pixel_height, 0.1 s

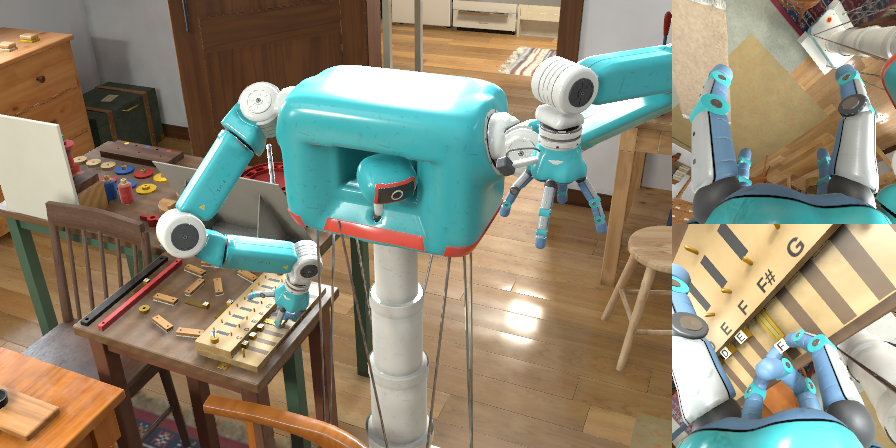R -194 1129 1488, -35 92 17, 83 39 -40, 67, tips 0 -97 106, 11 0 123, 0 -17 79, -12 0 123. L 298 603 1024, 0 100 -1, -90 0 44, 126, tips 0 73 123, 73 0 123, 0 -73 123, -73 0 123. Base. Camera 1162, -3 50 86, 100 6 0

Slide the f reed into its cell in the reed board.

R274318033500500500499t500499499i484500490m500500500r516500491 L551217559 B500500500
